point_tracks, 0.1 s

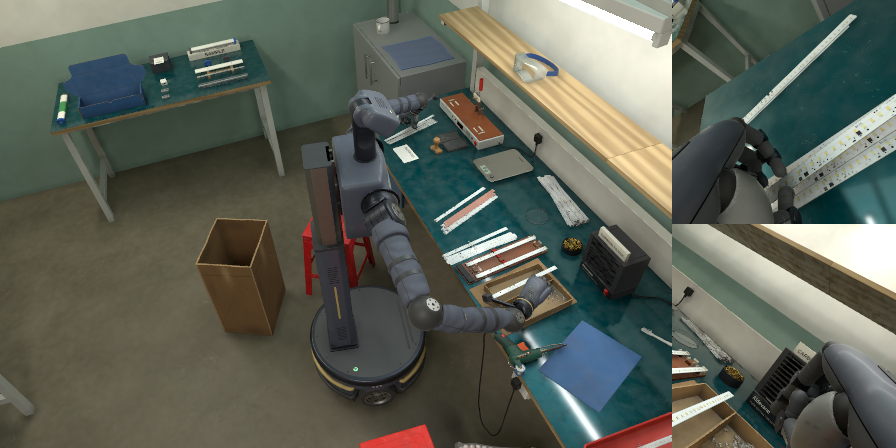R 659 205 1712, 54 10 83, 40 -90 -15, 0, tips 21 44 80, 17 48 124, 6 43 74, -10 41 66, -22 39 60. L 372 -477 2603, 14 75 65, 52 50 -69, 4, tips 18 -33 106, 18 -59 108, 6 -45 66, -10 -42 59, -22 -40 53. Base. Camera 2293, -10 -71 -70
0: (528.3, 285.6, 1.612)
1: (535.5, 288.4, 1.714)
2: (538.3, 283.0, 1.711)
3: (0.021, 0.044, 0.080)
4: (0.017, 0.048, 0.124)
5: (0.006, 0.043, 0.074)
6: (-0.010, 0.041, 0.066)
7: (-0.022, 0.039, 0.060)
10: (408.9, 105.3, 2.525)
11: (411.5, 127.8, 2.595)
12: (408.6, 126.0, 2.611)
13: (0.018, -0.033, 0.106)
14: (0.018, -0.059, 0.108)
15: (0.006, -0.045, 0.066)
16: (-0.010, -0.042, 0.059)
17: (-0.022, -0.040, 0.053)
base: (0.000, 0.000, 0.000)

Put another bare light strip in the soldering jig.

5: (0.006, 0.044, 0.075)
10: (408.9, 102.6, 2.515)
11: (411.3, 125.2, 2.585)
12: (408.8, 123.7, 2.599)
13: (0.018, -0.036, 0.105)
14: (0.019, -0.055, 0.106)
16: (-0.011, -0.042, 0.059)
17: (-0.021, -0.041, 0.054)
